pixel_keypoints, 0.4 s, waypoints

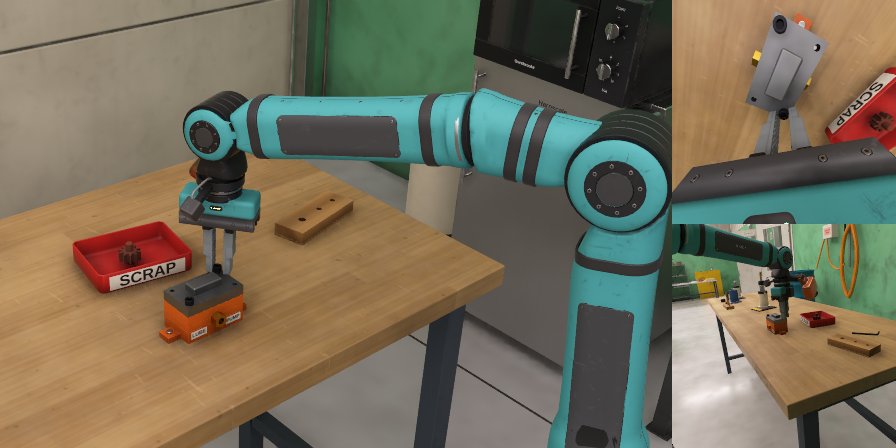R -175 59 1476, -7 87 48, -99 -13 10, 15. Camera 850, 6 -87 -48

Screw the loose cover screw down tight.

R378461487389569488368565488
